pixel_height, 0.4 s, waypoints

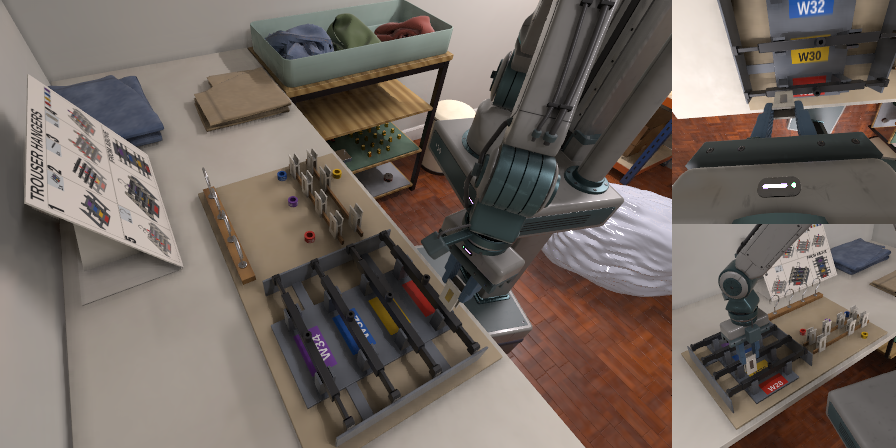R 214 491 311, 0 100 1, -47 0 88, 29. Base. Camera 647, 3 75 66, 100 -4 0

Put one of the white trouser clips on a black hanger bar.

R478314142499500500489 B500500500
